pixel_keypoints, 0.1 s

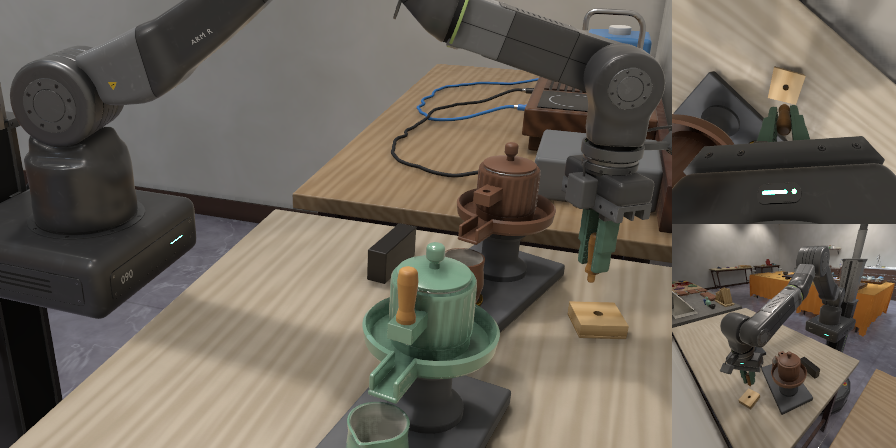R 325 43 923, -1 92 40, 30 38 -87, 17. Base. Camera 1310, 1 -91 -40

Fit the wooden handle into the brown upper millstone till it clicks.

R751361481731496474742505490 B500500500
